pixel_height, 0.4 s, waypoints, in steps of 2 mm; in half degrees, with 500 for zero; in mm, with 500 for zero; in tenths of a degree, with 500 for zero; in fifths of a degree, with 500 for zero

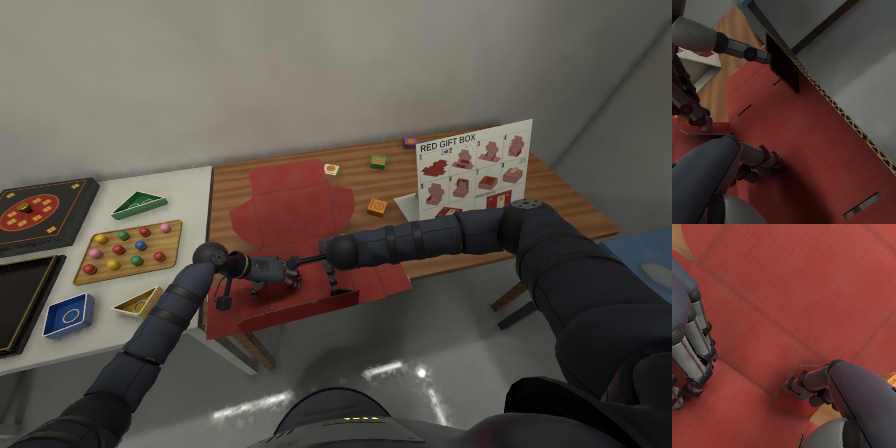R -20 640 355, 1 99 -10, -24 10 97, 96, tips 14 -17 121, 21 105 125, 4 107 125, -13 107 122, -28 104 102. L -166 692 319, 2 100 3, -97 3 -24, 96, tips 15 13 122, 21 -106 124, 4 -107 125, -13 -107 122, -28 -104 102. Base. Head -9 52. Camera 1487, 0 78 62, 100 0 0

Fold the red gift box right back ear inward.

R341261443515495503495t497515504i500505498r500500500l500500500 L277291390498501501493t497495501i500501501m500499501 B500500500 E501500
